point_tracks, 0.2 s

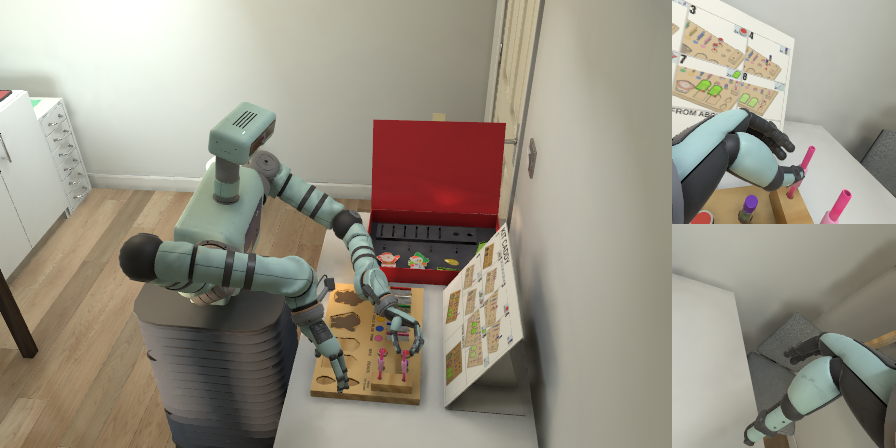R -11 290 1241, 4 81 59, 53 49 -70, 81, tips 13 -10 103, 18 89 104, 3 90 105. L 168 304 1506, -10 86 -51, -99 -3 15, 18, tips 12 -24 104, 18 -55 105, 3 -55 105. Base. Camera 1266, -4 -81 -59
0: (326.8, 325.8, 1.170)
1: (316.9, 352.4, 1.277)
2: (343.1, 385.2, 1.206)
3: (0.013, -0.010, 0.103)
4: (0.018, 0.089, 0.104)
5: (0.003, 0.090, 0.105)
10: (406.4, 303.0, 1.567)
11: (396.3, 348.2, 1.509)
12: (412.2, 349.1, 1.503)
13: (0.012, -0.024, 0.104)
14: (0.018, -0.055, 0.105)
15: (0.003, -0.055, 0.105)
base: (0.000, 0.000, 0.000)

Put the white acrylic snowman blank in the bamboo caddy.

0: (326.7, 326.0, 1.170)
1: (316.8, 352.7, 1.276)
2: (343.1, 385.5, 1.206)
10: (407.1, 294.0, 1.548)
11: (396.8, 339.4, 1.490)
12: (413.1, 340.4, 1.484)
13: (0.012, -0.024, 0.105)
15: (0.003, -0.056, 0.105)
